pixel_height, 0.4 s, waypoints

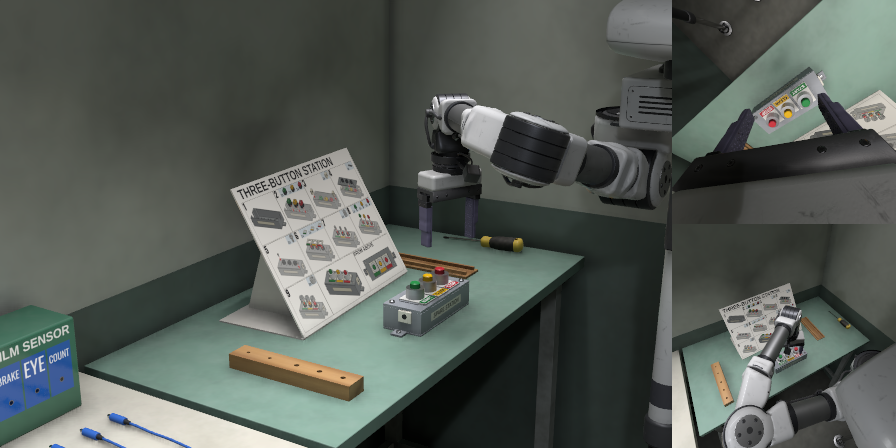R 196 496 1633, 0 100 0, -85 0 -53, 90. Camera 675, 0 28 96, 100 1 0

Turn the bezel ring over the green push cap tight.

R458235179500491499510
